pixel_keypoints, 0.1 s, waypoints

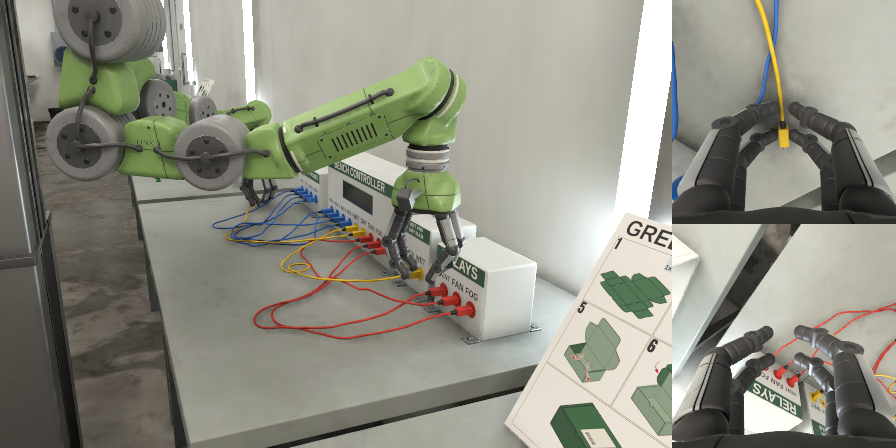R 127 65 854, 0 96 29, -89 -13 43, 22, tips 18 -19 147, 18 19 146, -18 20 147, -18 -19 147. L -232 -70 1753, 0 96 29, -92 -11 37, 9, tips 18 12 147, 18 -13 147, -18 -14 147, -18 14 147. Base. Camera 454, 0 -96 -29

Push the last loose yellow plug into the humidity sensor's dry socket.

R589446501600568499570561501t500500500i500500500m500500500r500499500 L421406500419464499426465501t500495500i500505500m500501500r500500499 B500500500
